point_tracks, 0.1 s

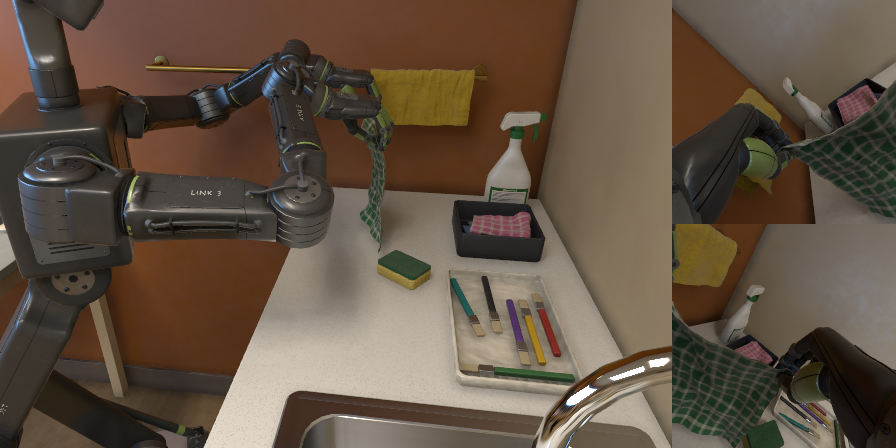R 80 -164 1007, 43 73 54, 89 -45 -10, 0, tips 15 46 121, 20 57 125, 4 55 124, -12 52 122, -27 54 109. L 86 -264 1202, 46 76 46, -89 37 27, 0, tips 15 -44 123, 21 -56 125, 5 -46 123, -13 -48 121, -27 -49 109. Base. Camera 1483, 0 -89 -46
0: (350.4, 89.4, 0.942)
1: (370.4, 143.7, 1.008)
2: (379.4, 139.1, 1.006)
3: (0.015, 0.046, 0.121)
4: (0.020, 0.057, 0.125)
5: (0.004, 0.055, 0.124)
6: (-0.012, 0.052, 0.122)
7: (-0.027, 0.054, 0.109)
10: (348.4, 67.7, 1.147)
11: (366.9, 114.8, 1.204)
12: (374.5, 111.2, 1.199)
13: (0.015, -0.044, 0.123)
14: (0.021, -0.056, 0.125)
15: (0.005, -0.046, 0.123)
16: (-0.013, -0.048, 0.121)
17: (-0.027, -0.049, 0.109)
base: (0.000, 0.000, 0.000)

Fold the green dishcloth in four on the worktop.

0: (358.7, 94.2, 0.945)
1: (377.3, 148.3, 1.011)
2: (386.3, 143.8, 1.010)
3: (0.018, 0.059, 0.115)
4: (0.021, 0.045, 0.121)
5: (0.004, 0.053, 0.123)
7: (-0.028, 0.055, 0.109)
10: (355.2, 70.9, 1.149)
11: (372.8, 118.0, 1.207)
12: (380.4, 114.5, 1.202)
13: (0.017, -0.062, 0.115)
14: (0.020, -0.044, 0.120)
15: (0.005, -0.043, 0.122)
base: (0.000, 0.000, -0.001)
